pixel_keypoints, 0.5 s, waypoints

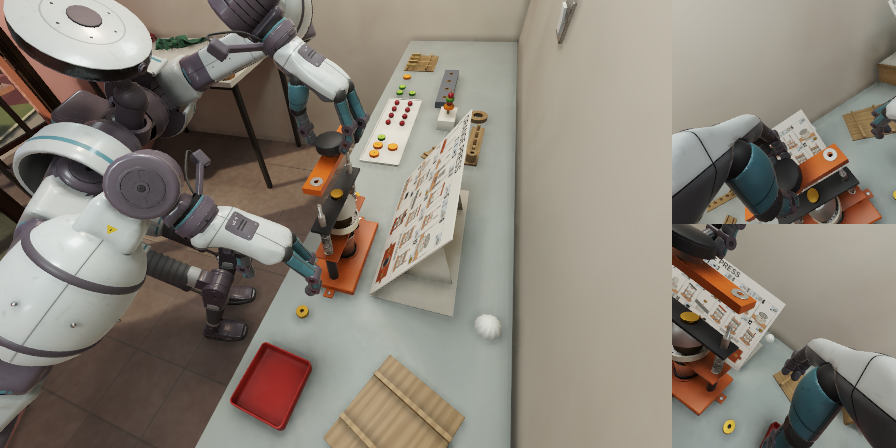R -99 91 559, 11 66 74, 96 11 -24, 100, tips 21 -2 153, 33 118 155, 9 118 155. L -13 -159 599, 12 66 74, -93 -18 31, 47, tips 21 -23 153, 34 -90 155, 8 -90 154. Base. Camera 697, -11 -66 -74

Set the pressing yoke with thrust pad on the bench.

R452367505435448509500463498t500500500i500500500m500501500 L506222656500311628523314640t502471493i499515497m500513496 B500500500
